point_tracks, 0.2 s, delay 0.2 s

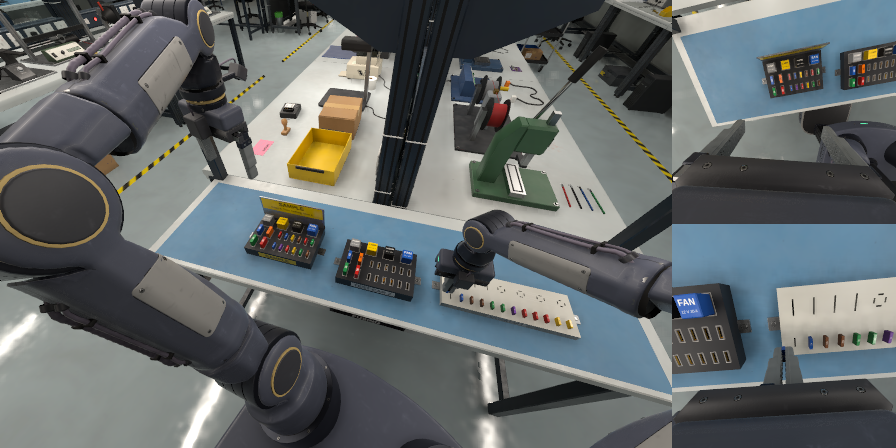R 285 159 639, 0 65 76, 96 21 -18, 4. L -218 -127 523, 0 66 76, 85 39 -34, 110. Base. Camera 651, 0 -65 -76
0: (466.4, 260.4, 0.548)
1: (442.9, 284.8, 0.641)
2: (452.8, 287.2, 0.637)
10: (207.4, 102.6, 0.432)
11: (252.9, 171.8, 0.501)
12: (208.1, 152.2, 0.545)
base: (0.000, 0.000, 0.000)

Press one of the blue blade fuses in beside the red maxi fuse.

0: (423.2, 249.1, 0.554)
1: (407.0, 275.2, 0.647)
2: (414.9, 277.1, 0.643)
10: (207.3, 102.8, 0.433)
11: (252.7, 171.8, 0.502)
12: (207.9, 152.2, 0.546)
